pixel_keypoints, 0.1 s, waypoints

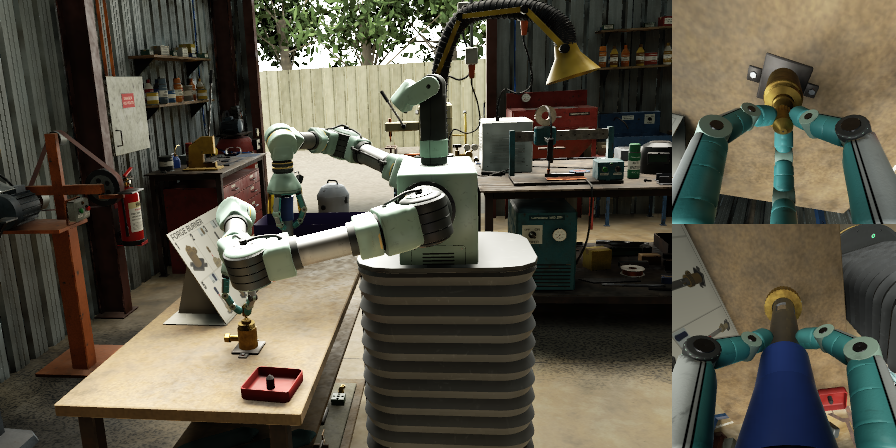R -139 1 1776, 6 97 22, 57 15 -81, 24, tips 0 -19 144, 17 10 144, -18 10 144. L -229 210 1569, 5 97 22, 61 14 -78, 12, tips 0 14 146, 14 -8 146, -10 -6 146. Base. Camera 653, -5 -97 -22

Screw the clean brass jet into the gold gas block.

R447436500448497497453499503t500530481i465479469m535479469 L404560501410630504406627498t500487494i487509492m513509492 B500500500
